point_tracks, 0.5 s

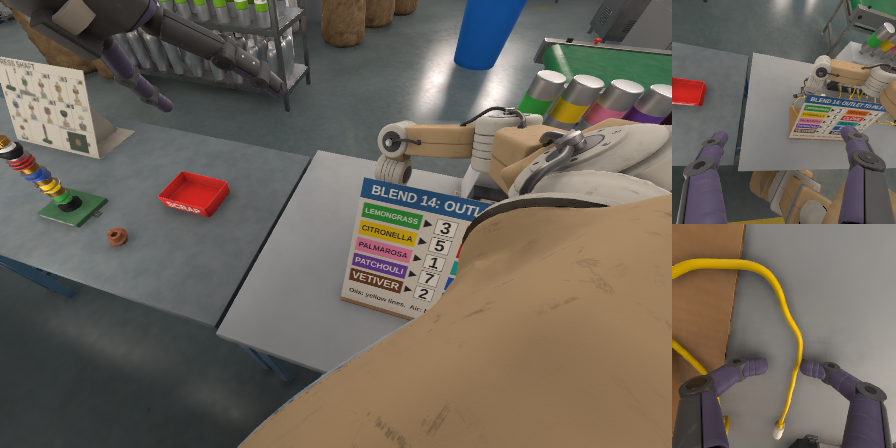R 177 20 804, 20 60 78, -2 -79 61, 32, tips 0 -25 130, 0 24 130. L -132 -138 291, 33 12 94, 94 3 -33, 126, tips 0 75 146, 0 -74 147. Base. Head -45 52. Camera 648, 0 -61 -79
0: (394.3, 203.0, 0.711)
1: (397.1, 237.1, 0.788)
2: (394.4, 222.7, 0.820)
3: (0.000, -0.025, 0.130)
4: (0.000, 0.024, 0.130)
10: (71.4, -11.3, 0.179)
11: (269.9, 83.0, 0.267)
12: (159.8, 101.2, 0.316)
13: (0.000, 0.075, 0.146)
14: (0.000, -0.074, 0.147)
base: (0.000, 0.000, 0.000)
head: (-0.785, 0.909)

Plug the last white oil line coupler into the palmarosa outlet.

0: (428.3, 193.1, 0.683)
1: (427.9, 227.5, 0.764)
2: (425.2, 216.7, 0.788)
3: (0.000, -0.022, 0.129)
4: (0.000, 0.022, 0.129)
10: (72.2, -11.1, 0.179)
11: (270.5, 83.1, 0.267)
12: (160.4, 101.4, 0.316)
